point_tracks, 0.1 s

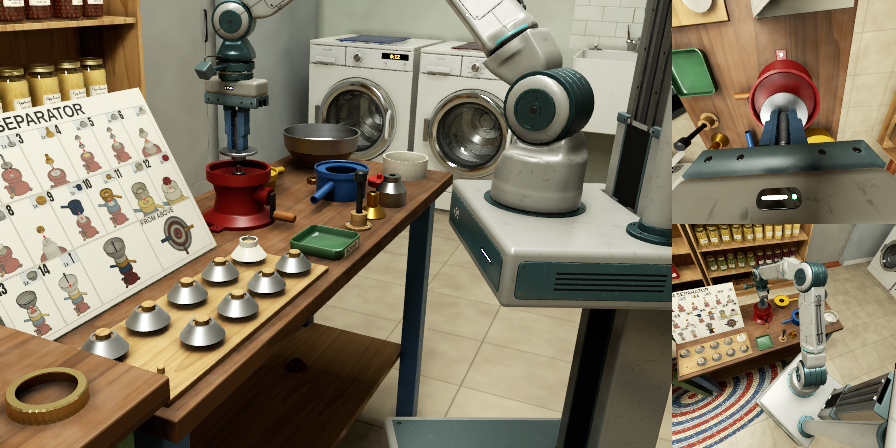R -186 -153 1282, -2 94 34, -91 -16 38, 13. Base. Camera 451, 3 -94 -34
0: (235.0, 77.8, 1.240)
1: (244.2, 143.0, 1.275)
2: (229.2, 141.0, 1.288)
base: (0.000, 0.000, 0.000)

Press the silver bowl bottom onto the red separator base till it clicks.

0: (234.6, 82.2, 1.241)
1: (240.9, 146.8, 1.278)
2: (231.8, 145.6, 1.286)
